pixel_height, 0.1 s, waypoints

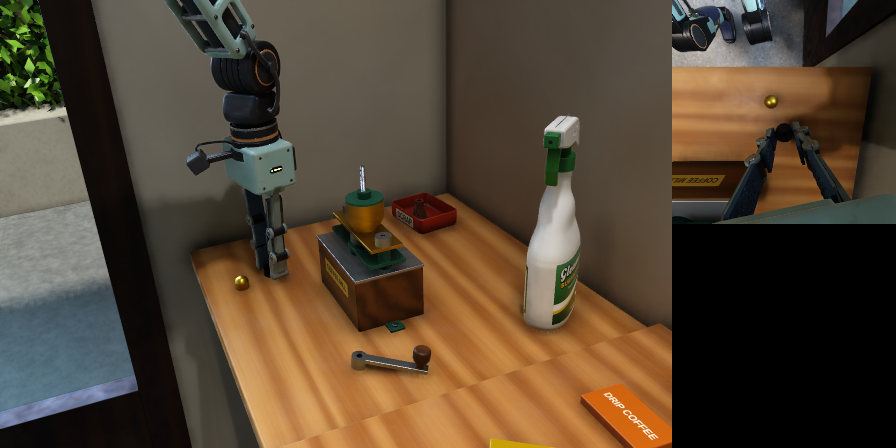R -128 442 831, 0 100 0, -58 0 81, 28. Base. Camera 466, -3 43 90, 100 7 0

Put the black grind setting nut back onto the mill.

R268240053500489500489 B500500500
